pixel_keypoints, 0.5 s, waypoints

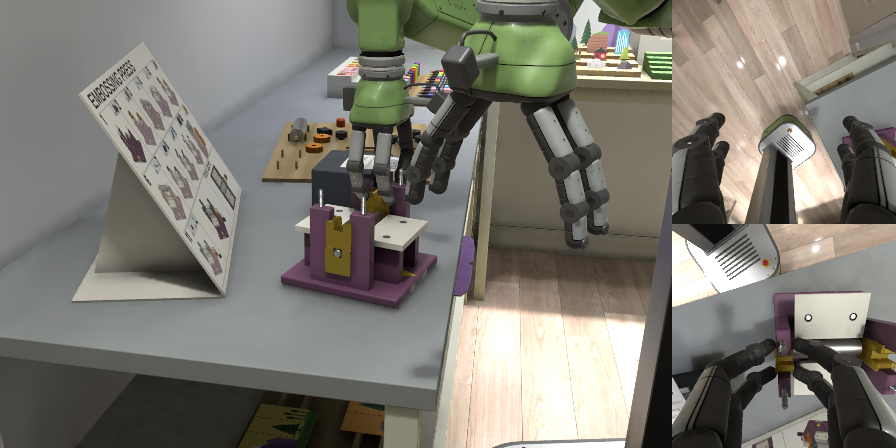R 62 -48 1018, 2 94 34, -44 32 -84, 17, tips 18 -16 147, 18 17 147, -18 17 147, -18 -17 147. L 136 -17 622, 0 93 36, -75 -24 62, 126, tips 18 74 147, 18 -74 147, -18 -74 147, -18 74 147. Base. Camera 1229, 0 -93 -36

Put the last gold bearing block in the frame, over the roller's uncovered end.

R544315501550440502538452499t500497501i500503501m500503500r500497500 L675248500 B500500500
